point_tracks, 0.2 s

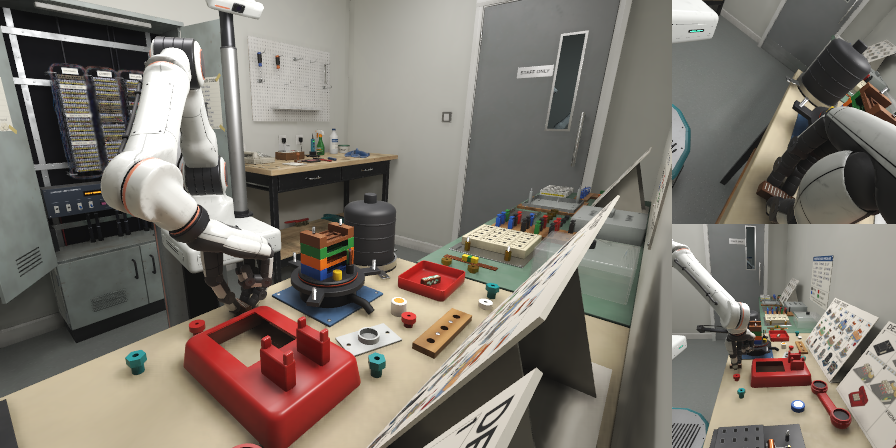R -185 150 680, 3 94 33, 69 -26 67, 8, tips 21 51 176, 33 80 178, 9 82 177, -14 57 88, -30 57 79. Base. Camera 361, 1 -96 -29
0: (232.4, 242.9, 0.640)
1: (233.9, 302.5, 0.671)
2: (246.6, 296.6, 0.690)
3: (0.021, 0.051, 0.176)
4: (0.033, 0.080, 0.178)
5: (0.009, 0.082, 0.177)
6: (-0.014, 0.057, 0.088)
7: (-0.030, 0.057, 0.079)
base: (0.000, 0.000, 0.000)

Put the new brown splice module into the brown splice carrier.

0: (232.3, 239.7, 0.639)
1: (235.9, 298.7, 0.672)
2: (244.9, 294.5, 0.686)
3: (0.023, 0.072, 0.169)
4: (0.031, 0.070, 0.174)
5: (0.008, 0.072, 0.173)
6: (-0.014, 0.058, 0.084)
7: (-0.030, 0.058, 0.076)
